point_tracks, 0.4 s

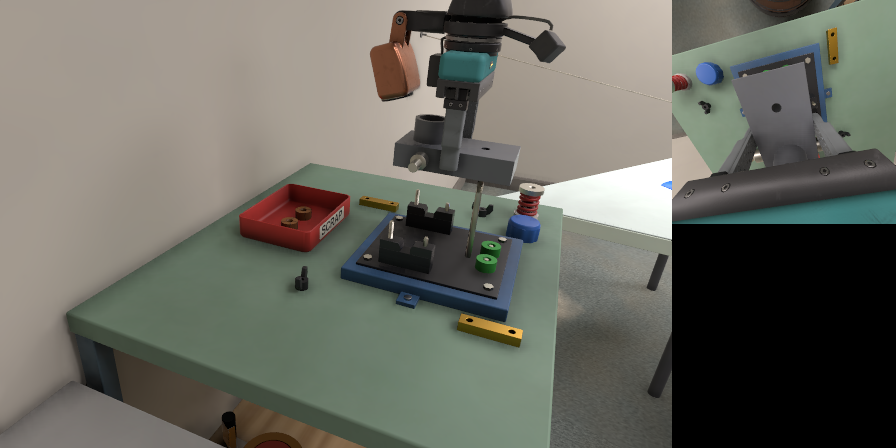R 152 -91 615, -4 90 43, -41 38 -83, 72. Camera 1190, 4 -90 -43
0: (470.7, 49.8, 0.563)
1: (462.6, 141.7, 0.653)
2: (447.5, 160.3, 0.577)

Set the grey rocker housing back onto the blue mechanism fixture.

0: (470.2, 55.7, 0.566)
1: (461.4, 147.5, 0.651)
2: (448.2, 164.1, 0.584)
